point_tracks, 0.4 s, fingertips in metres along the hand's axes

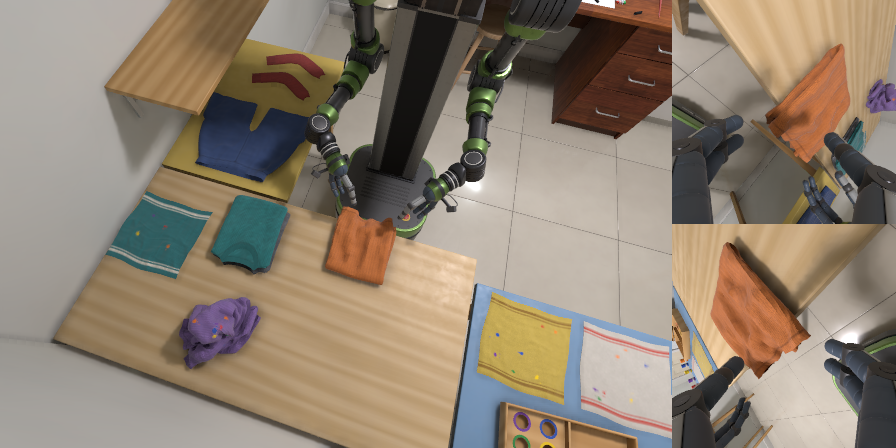R 33 -93 1141, 28 82 50, -44 -36 83, 88, tips 0 -53 145, 12 52 146, -12 52 147. L 242 -32 1107, -55 60 58, -67 10 -74, 88, tips 0 53 145, 12 -52 147, -12 -52 147. Base. Camera 1081, 1 -40 -91
0: (334.8, 162.5, 1.081)
1: (352.4, 200.0, 1.097)
2: (337.6, 190.6, 1.185)
3 thumb: (0.000, -0.053, 0.145)
4 index: (0.012, 0.052, 0.146)
5 middle: (-0.012, 0.052, 0.147)
10: (436.5, 188.6, 1.037)
11: (401.1, 214.5, 1.067)
12: (417.9, 211.8, 1.147)
13 thumb: (0.000, 0.053, 0.145)
14 index: (0.012, -0.052, 0.147)
15 middle: (-0.012, -0.052, 0.147)
base: (0.000, 0.000, 0.000)

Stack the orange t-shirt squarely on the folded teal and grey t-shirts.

0: (334.0, 163.3, 1.104)
1: (348.5, 201.4, 1.106)
2: (338.1, 192.6, 1.202)
10: (427.2, 188.8, 1.070)
11: (393.2, 214.3, 1.090)
12: (408.4, 212.5, 1.175)
